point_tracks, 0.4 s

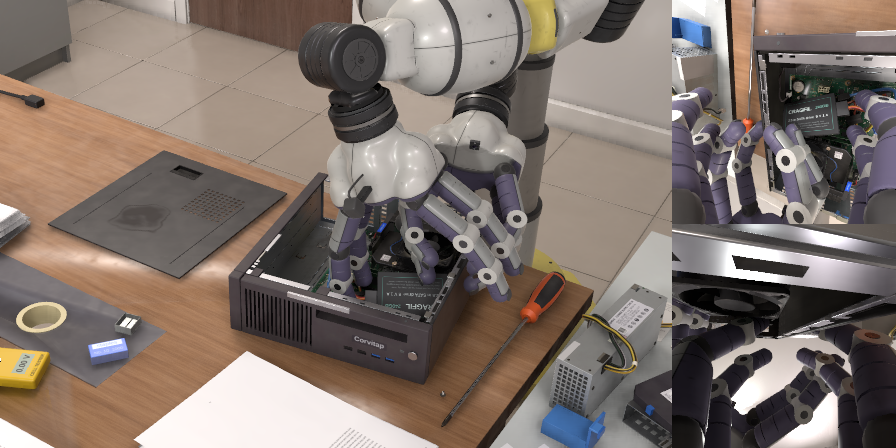R 161 58 1425, -22 88 -43, 97 18 -14, 39, tips 29 -33 234, 29 32 234, -29 32 234, -29 -32 234. L 124 76 1414, 35 84 42, -85 9 52, 202, tips 29 115 235, 29 -115 234, -29 -116 235, -29 115 234. Camera 930, 2 -84 -55
0: (465.7, 190.2, 1.476)
1: (430.4, 261.1, 1.429)
2: (472.6, 268.9, 1.421)
3: (0.029, -0.033, 0.234)
4: (0.029, 0.032, 0.234)
5: (-0.029, 0.032, 0.234)
6: (-0.029, -0.032, 0.234)
10: (396.9, 204.6, 1.364)
11: (355.6, 283.6, 1.471)
12: (500.4, 273.4, 1.356)
13: (0.029, 0.115, 0.235)
14: (0.029, -0.115, 0.234)
15: (-0.029, -0.116, 0.235)
16: (-0.029, 0.115, 0.234)

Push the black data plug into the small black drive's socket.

0: (465.6, 190.2, 1.476)
1: (430.4, 261.2, 1.429)
2: (472.4, 268.9, 1.421)
10: (396.6, 207.8, 1.367)
11: (355.2, 286.4, 1.474)
12: (499.7, 276.5, 1.359)
13: (0.030, 0.119, 0.233)
15: (-0.029, -0.115, 0.234)
16: (-0.029, 0.115, 0.235)
